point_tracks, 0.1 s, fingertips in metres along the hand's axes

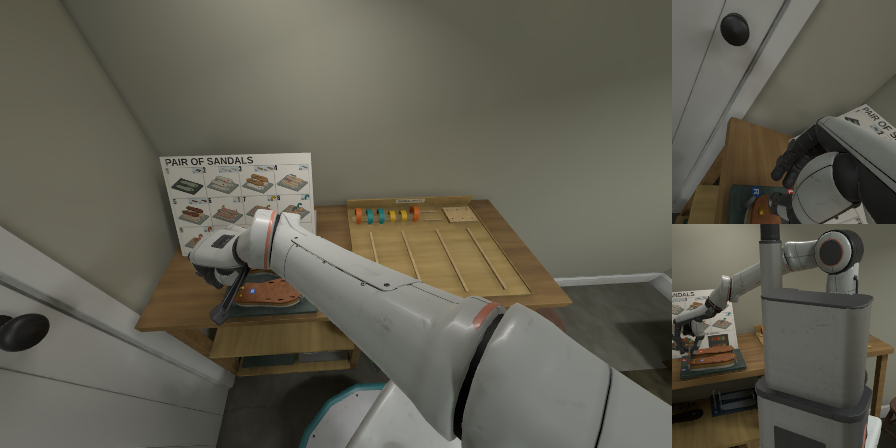R -260 140 537, -17 62 76, -89 -44 16, 15, tips 21 48 177, 33 84 178, 9 84 178, -14 57 93, -30 56 85. Base. Head 43 46. Camera 1386, 0 -69 -72
0: (214.5, 255.9, 0.445)
1: (232.5, 285.0, 0.534)
2: (220.8, 278.1, 0.540)
3 thumb: (0.021, 0.048, 0.177)
4 index: (0.033, 0.084, 0.178)
5 middle: (0.009, 0.084, 0.178)
6 ring: (-0.014, 0.057, 0.093)
7 little: (-0.030, 0.056, 0.085)
base: (0.000, 0.000, 0.000)
head: (0.750, 0.804)

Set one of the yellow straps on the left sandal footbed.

0: (214.5, 255.9, 0.446)
1: (232.4, 284.9, 0.535)
2: (220.9, 278.1, 0.540)
3 thumb: (0.021, 0.047, 0.177)
4 index: (0.033, 0.087, 0.179)
5 middle: (0.009, 0.082, 0.177)
7 little: (-0.030, 0.056, 0.084)
